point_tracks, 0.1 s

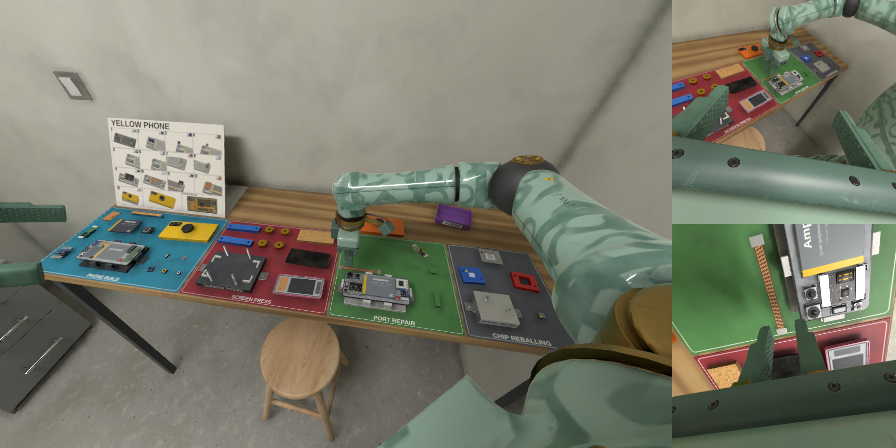R 35 87 662, 1 75 66, -16 65 -74, 24. L -322 17 275, 79 -2 61, 54 49 -68, 110. Base. Camera 568, 0 -74 -67
0: (349.8, 221.9, 0.583)
1: (349.4, 250.2, 0.679)
2: (347.3, 262.8, 0.646)
10: (-188.9, 247.4, 0.201)
11: (20.0, 276.6, 0.230)
12: (51.8, 210.7, 0.319)
base: (0.000, 0.000, 0.000)

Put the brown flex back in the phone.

0: (340.6, 221.2, 0.595)
1: (341.3, 248.9, 0.691)
2: (339.0, 261.3, 0.658)
10: (-188.7, 247.5, 0.201)
11: (20.0, 276.7, 0.230)
12: (51.8, 210.8, 0.319)
